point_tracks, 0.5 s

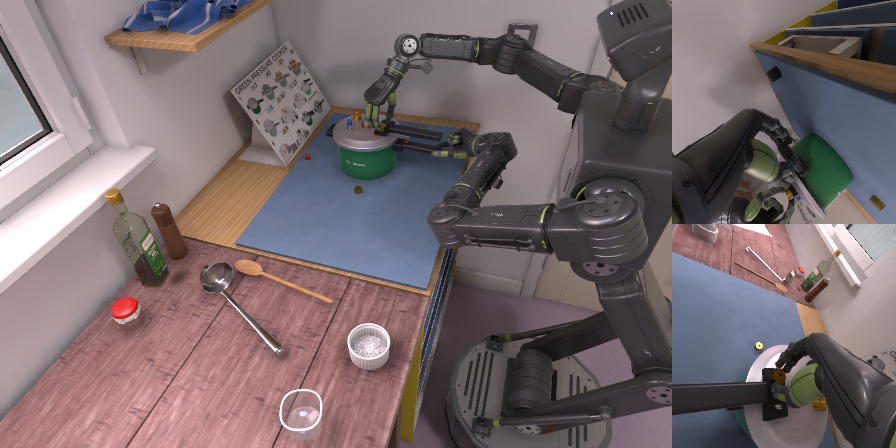R 137 -300 1347, 7 74 67, -81 44 -40, 23, tips 15 27 124, 24 65 126, 7 65 126, -10 41 65, -22 39 59. L 302 -215 1345, -87 4 49, -43 41 -80, 24, tips 15 -27 124, 24 -64 125, 6 -67 126, -10 -43 56, -22 -42 51. Base. Camera 877, -7 -74 -67
0: (381.0, 83.9, 1.266)
1: (386.6, 119.5, 1.356)
2: (375.6, 124.6, 1.339)
3: (0.015, 0.027, 0.124)
4: (0.024, 0.065, 0.126)
5: (0.007, 0.065, 0.126)
6: (-0.010, 0.041, 0.065)
7: (-0.022, 0.039, 0.059)
10: (478.6, 145.3, 1.286)
11: (435.2, 152.5, 1.328)
12: (438.9, 148.4, 1.363)
13: (0.015, -0.027, 0.124)
14: (0.024, -0.064, 0.125)
15: (0.006, -0.067, 0.126)
16: (-0.010, -0.043, 0.056)
17: (-0.022, -0.042, 0.051)
base: (0.000, 0.000, 0.000)

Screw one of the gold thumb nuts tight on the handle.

0: (380.8, 83.8, 1.268)
1: (384.5, 121.5, 1.349)
2: (377.9, 122.4, 1.348)
3: (0.017, 0.047, 0.118)
4: (0.023, 0.053, 0.123)
5: (0.006, 0.052, 0.121)
6: (-0.010, 0.041, 0.062)
7: (-0.021, 0.039, 0.056)
10: (478.7, 145.1, 1.286)
11: (436.0, 151.6, 1.333)
12: (438.3, 148.9, 1.356)
13: (0.014, -0.039, 0.121)
14: (0.023, -0.061, 0.124)
15: (0.006, -0.056, 0.121)
16: (-0.010, -0.043, 0.055)
17: (-0.022, -0.042, 0.050)
